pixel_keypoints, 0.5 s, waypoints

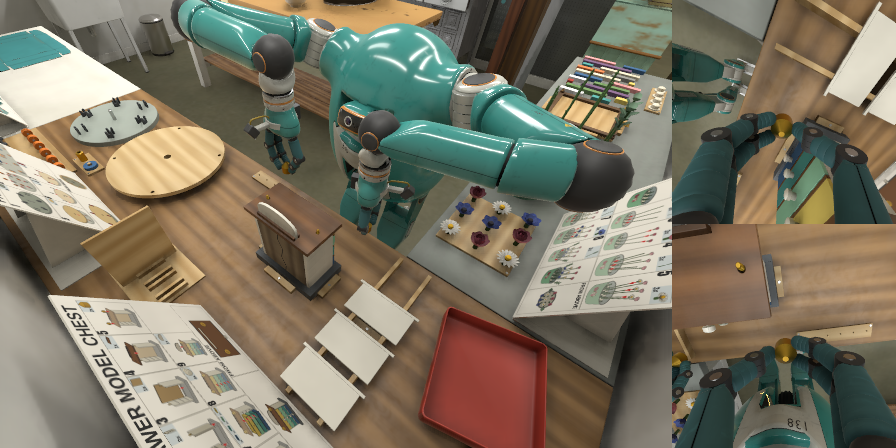R -114 -138 724, -2 66 75, -71 -54 46, 16, tips 0 -17 145, 12 16 147, -12 16 147. L 69 -1 705, -2 66 75, -31 71 -63, 16, tips 0 17 145, 12 -17 146, -12 -17 147. Base. Camera 668, 1 -65 -76

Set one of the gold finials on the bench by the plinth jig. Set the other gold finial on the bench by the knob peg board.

R457377613460441603462433598t500509497i500494497m500493498 L531488617524541612529532594t500491497i500506498m500508498 B500500500
